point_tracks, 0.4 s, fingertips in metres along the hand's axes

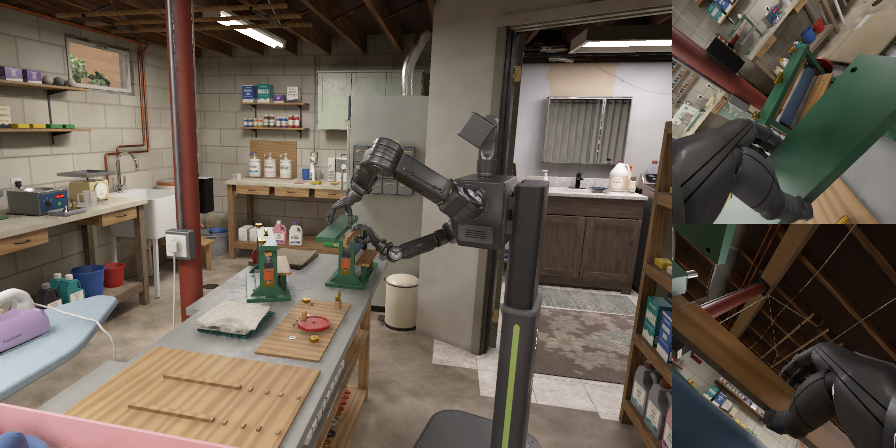R 82 49 2105, -97 3 25, -8 -98 -18, 31, tips 13 18 104, 18 61 105, 3 62 105, -11 62 102, -23 58 92. L 16 5 1748, -2 99 13, 95 6 -30, 62, tips 13 -3 105, 18 -77 106, 3 -77 106, -11 -77 102, -23 -72 93. Base. Camera 667, 2 -98 -20
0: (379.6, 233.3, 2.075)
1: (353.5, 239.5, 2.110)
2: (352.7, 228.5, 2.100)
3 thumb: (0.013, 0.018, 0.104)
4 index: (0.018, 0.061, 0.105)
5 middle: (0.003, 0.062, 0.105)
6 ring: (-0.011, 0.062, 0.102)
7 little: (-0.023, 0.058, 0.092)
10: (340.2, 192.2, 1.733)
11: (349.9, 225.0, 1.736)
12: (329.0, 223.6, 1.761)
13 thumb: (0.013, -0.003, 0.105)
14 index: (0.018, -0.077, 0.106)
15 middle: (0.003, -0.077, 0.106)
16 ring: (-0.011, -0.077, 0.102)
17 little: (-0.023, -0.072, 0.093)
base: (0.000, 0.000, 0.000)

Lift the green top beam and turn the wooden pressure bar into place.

0: (380.5, 227.4, 2.069)
1: (354.2, 232.1, 2.102)
2: (353.7, 224.2, 2.096)
3 thumb: (0.015, 0.040, 0.097)
4 index: (0.017, 0.048, 0.102)
5 middle: (0.003, 0.055, 0.103)
6 ring: (-0.011, 0.057, 0.102)
10: (340.4, 191.6, 1.733)
11: (348.1, 224.3, 1.738)
12: (331.0, 223.2, 1.758)
13 thumb: (0.015, -0.047, 0.094)
14 index: (0.017, -0.053, 0.104)
15 middle: (0.003, -0.062, 0.103)
16 ring: (-0.011, -0.069, 0.102)
17 little: (-0.023, -0.073, 0.092)
